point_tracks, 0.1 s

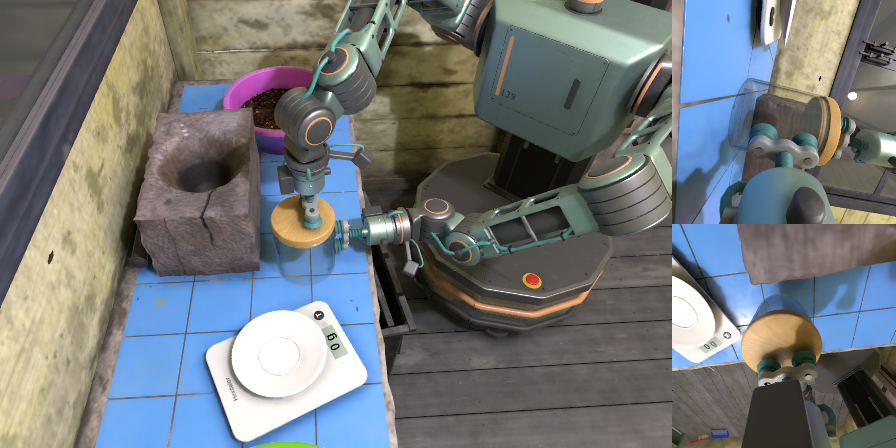R -44 -22 852, 0 67 74, -20 -73 66, 0. L -3 23 911, -98 15 -13, 0 -67 -74, 0. Camera 1322, 0 -66 -75
0: (306.2, 155.6, 0.763)
1: (310.3, 214.2, 0.846)
2: (308.3, 205.8, 0.859)
10: (397.2, 225.9, 0.926)
11: (333.4, 232.0, 0.903)
12: (333.5, 239.2, 0.918)

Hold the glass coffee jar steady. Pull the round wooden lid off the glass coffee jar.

0: (306.3, 157.7, 0.767)
1: (310.4, 215.9, 0.849)
2: (308.5, 207.6, 0.862)
10: (394.9, 226.5, 0.925)
11: (331.0, 232.7, 0.903)
12: (331.1, 239.9, 0.917)
